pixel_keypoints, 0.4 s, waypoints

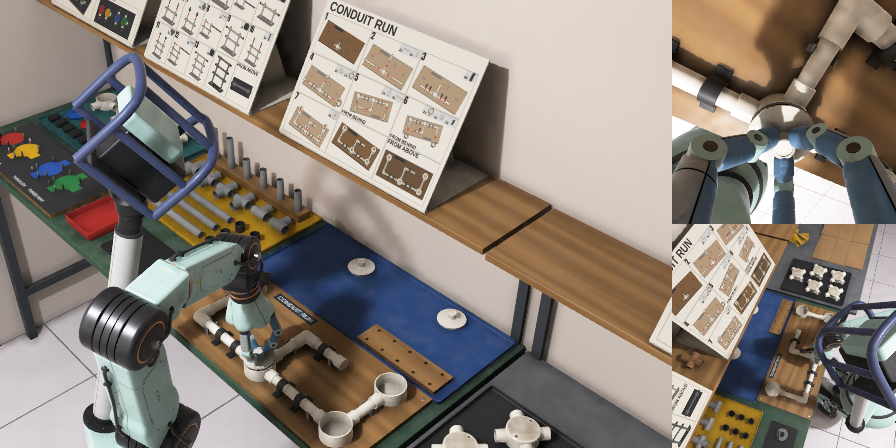R -156 254 1740, 11 79 60, 69 37 -62, 13, tips 0 -13 145, 11 7 145, -15 8 146. Base. Camera 1294, 0 -81 -58

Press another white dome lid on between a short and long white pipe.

R412626503415683506430699501t499527482i465483470m536478468 B500500500
